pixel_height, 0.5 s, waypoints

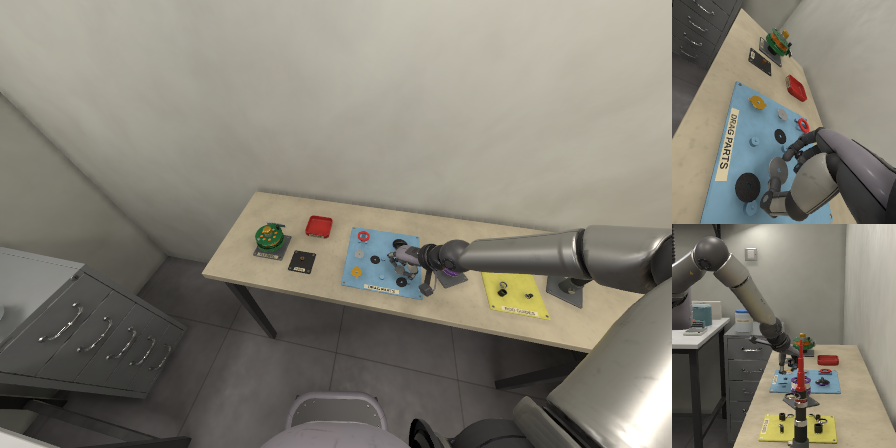R 184 577 327, 0 100 0, -65 0 76, 15, tips 14 20 91, 14 57 91, 6 37 54, -9 34 49. Base. Camera 620, 0 75 66, 100 0 0

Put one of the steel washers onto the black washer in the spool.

R441257088500492500485t500504498i501493497m500501498r500502498 B500500500
